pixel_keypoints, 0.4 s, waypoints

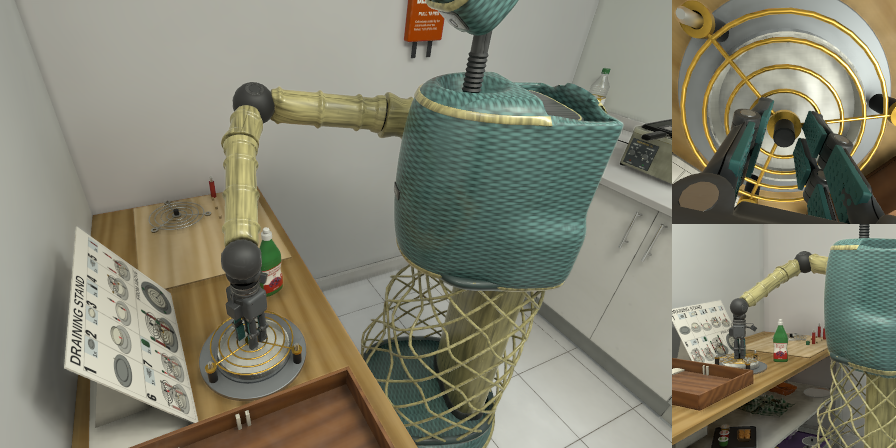R -208 270 989, -3 84 55, 79 35 -50, 33. Base. Camera 845, 2 -84 -55

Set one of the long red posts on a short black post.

R410603496409651494421665498 B500500500
